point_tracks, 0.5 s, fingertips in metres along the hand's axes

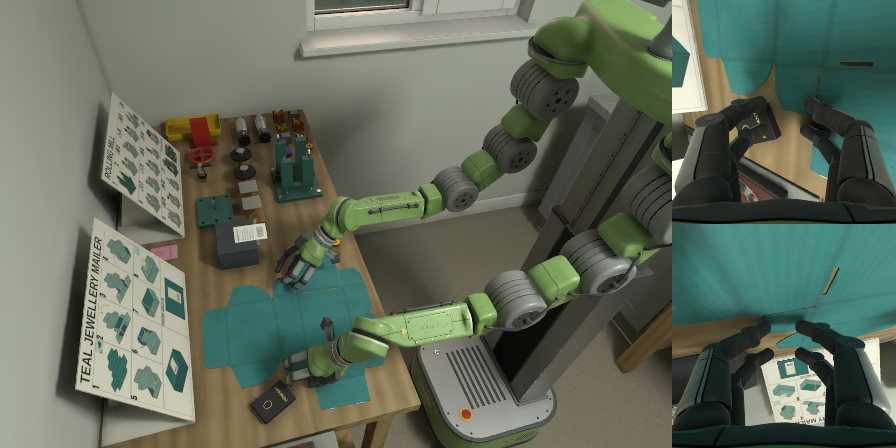R -139 144 1242, -66 68 32, 23 58 -78, 26, tips 18 -22 146, 18 21 147, -18 21 147, -18 -21 147. L -80 350 1047, -59 51 63, 80 22 56, 39, tips 18 28 147, 18 -27 146, -18 -27 146, -18 28 147. Base. Camera 1893, 4 -69 -72
0: (312.8, 246.6, 1.204)
1: (283.2, 270.0, 1.260)
2: (285.6, 281.4, 1.224)
3 thumb: (0.018, -0.022, 0.146)
4 index: (0.018, 0.021, 0.147)
5 middle: (-0.018, 0.021, 0.147)
6 ring: (-0.018, -0.021, 0.147)
10: (330.4, 357.4, 0.972)
11: (310.9, 374.9, 1.064)
12: (289.3, 374.0, 1.030)
13 thumb: (0.018, 0.028, 0.147)
14 index: (0.018, -0.027, 0.146)
15 middle: (-0.018, -0.027, 0.146)
16 ring: (-0.018, 0.028, 0.147)
base: (0.000, 0.000, 0.000)

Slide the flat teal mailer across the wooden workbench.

0: (313.4, 249.7, 1.201)
1: (283.9, 273.2, 1.257)
2: (286.3, 284.7, 1.221)
3 thumb: (0.019, -0.020, 0.147)
10: (330.7, 360.1, 0.972)
11: (311.3, 377.3, 1.064)
12: (289.7, 376.5, 1.030)
16 ring: (-0.018, 0.036, 0.148)
